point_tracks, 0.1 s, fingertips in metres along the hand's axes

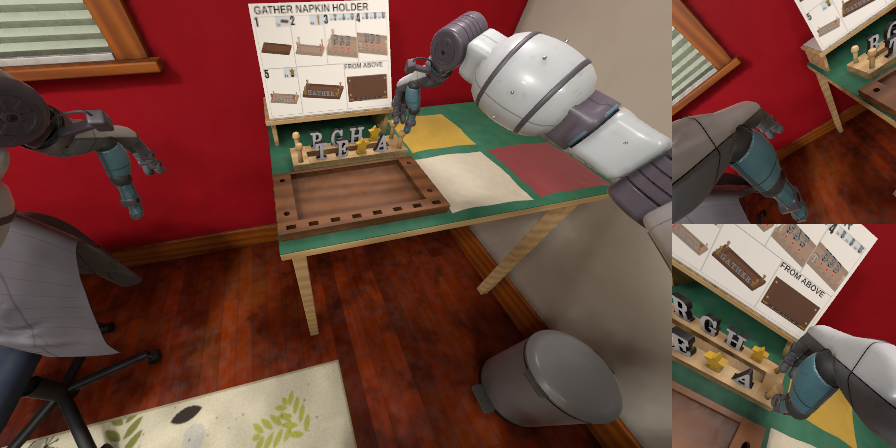R 207 -312 742, 0 67 74, -23 -72 65, 40, tips 21 28 153, 30 88 154, 6 88 155. L -397 -77 504, 0 67 75, 23 73 -65, 119, tips 22 14 152, 30 -130 154, 6 -130 154. Base. Camera 459, 0 -67 -75
0: (411.7, 77.8, 0.652)
1: (406.5, 125.9, 0.722)
2: (398.4, 117.1, 0.761)
3 thumb: (0.021, 0.028, 0.153)
4 index: (0.030, 0.088, 0.154)
5 middle: (0.006, 0.088, 0.155)
10: (103.4, 131.3, 0.415)
11: (134.3, 208.8, 0.459)
12: (153.2, 166.8, 0.549)
13 thumb: (0.022, 0.014, 0.152)
14 index: (0.030, -0.130, 0.154)
15 middle: (0.006, -0.130, 0.154)
base: (0.000, 0.000, 0.000)

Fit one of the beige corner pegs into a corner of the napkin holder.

0: (411.0, 81.1, 0.658)
1: (405.9, 128.5, 0.728)
2: (397.9, 119.6, 0.767)
3 thumb: (0.022, 0.028, 0.154)
4 index: (0.030, 0.089, 0.155)
5 middle: (0.006, 0.088, 0.154)
10: (103.3, 131.3, 0.414)
11: (134.2, 208.8, 0.459)
12: (153.1, 166.7, 0.549)
